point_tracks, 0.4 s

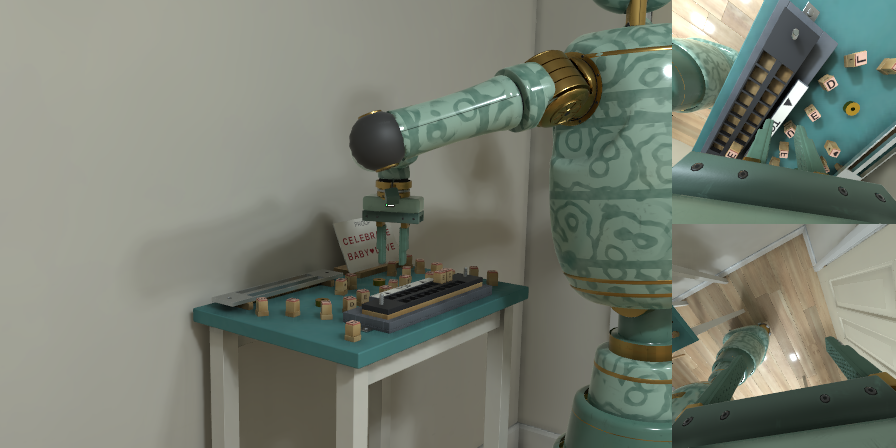R 727 -249 2025, -1 99 17, 78 -10 62, 110. L 110 66 1606, -1 98 17, -95 -6 32, 30. Base. Camera 438, 1 -99 -17
0: (635.2, 71.8, 2.004)
1: (616.7, 122.3, 1.985)
2: (646.4, 120.8, 2.065)
10: (392.5, 195.6, 1.586)
11: (379.0, 255.8, 1.614)
12: (403.8, 257.7, 1.598)
base: (0.000, 0.000, 0.000)

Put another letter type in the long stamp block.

0: (635.3, 71.7, 2.004)
1: (616.8, 122.3, 1.985)
2: (646.5, 120.8, 2.065)
10: (345.7, 201.1, 1.531)
11: (331.9, 264.3, 1.552)
12: (358.4, 264.5, 1.552)
